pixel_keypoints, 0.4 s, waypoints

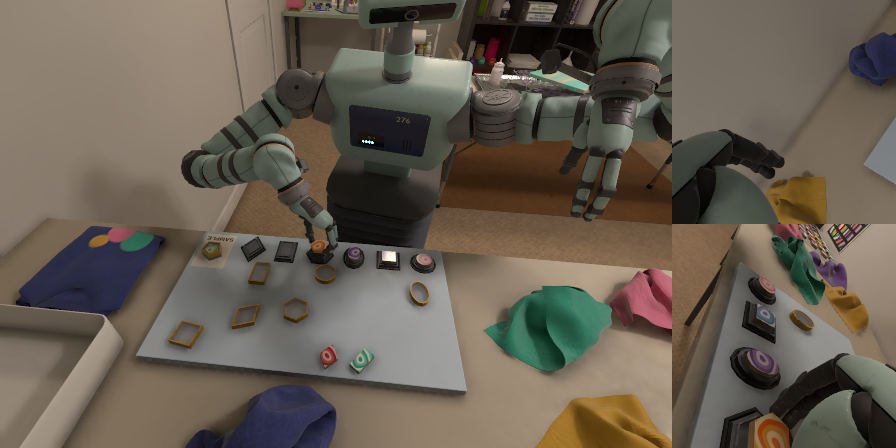R -33 42 726, -2 75 66, 81 40 -43, 29, tips 12 17 105, 18 58 105, 3 59 105. L 312 -47 451, -2 75 66, 28 -63 72, 81, tips 13 10 103, 18 -89 104, 3 -90 105. Base. Camera 560, 2 -75 -66

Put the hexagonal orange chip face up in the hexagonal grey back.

R483467512478529506490539514t500506499i500496499m500498500 L787310500 B500500500
